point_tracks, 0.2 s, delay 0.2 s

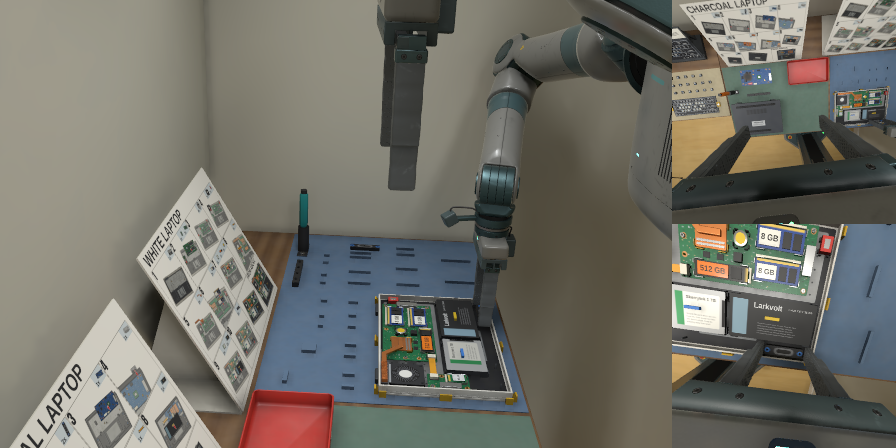R 287 167 1455, -3 92 39, 5 -39 92, 74. L 61 -70 746, -3 92 39, 0 -39 92, 128. Base. Camera 736, 3 -92 -39
0: (487.9, 252.9, 1.408)
1: (484.2, 320.3, 1.412)
2: (478.1, 296.6, 1.498)
10: (403.3, 31.7, 0.699)
11: (390.8, 133.0, 0.814)
12: (401.5, 177.6, 0.678)
base: (0.000, 0.000, 0.000)

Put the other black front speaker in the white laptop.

0: (476.7, 231.2, 1.422)
1: (463.4, 296.5, 1.430)
2: (477.4, 277.1, 1.508)
10: (403.3, 31.8, 0.699)
11: (390.8, 133.0, 0.814)
12: (401.4, 177.7, 0.678)
